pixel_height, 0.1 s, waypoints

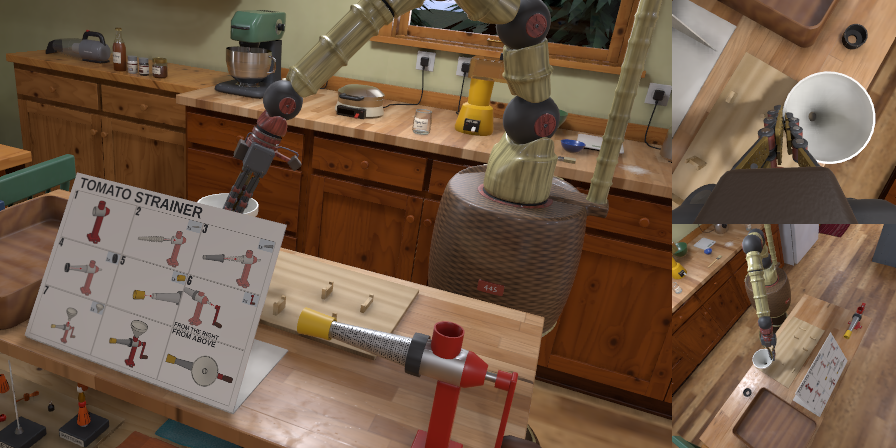R -187 516 1233, -36 93 -7, -17 1 99, 3. Base. Camera 641, 4 39 92, 100 -9 0

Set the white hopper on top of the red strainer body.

R232188186502500500497 B500500500
